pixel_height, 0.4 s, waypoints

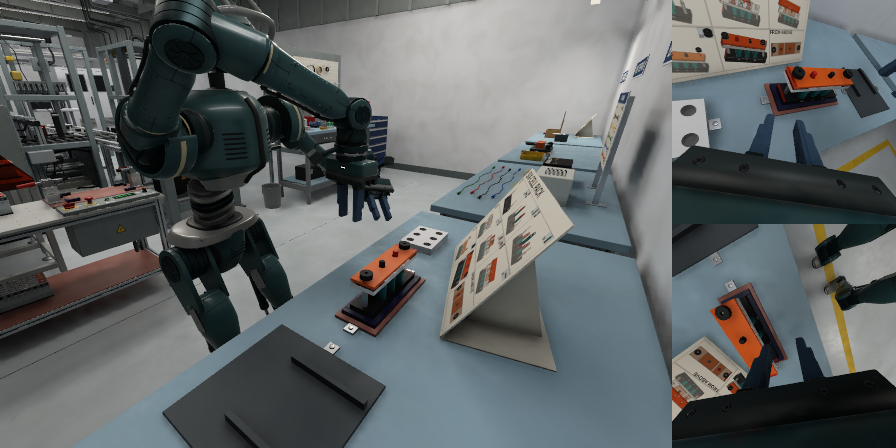R 33 241 644, 1 100 0, -68 0 74, 33. L 130 305 801, 22 59 -77, -90 -19 -40, 28. Base. Camera 428, 0 38 92, 100 -1 0

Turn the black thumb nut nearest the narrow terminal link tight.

R346212190500501501500 L381214123 B500500500
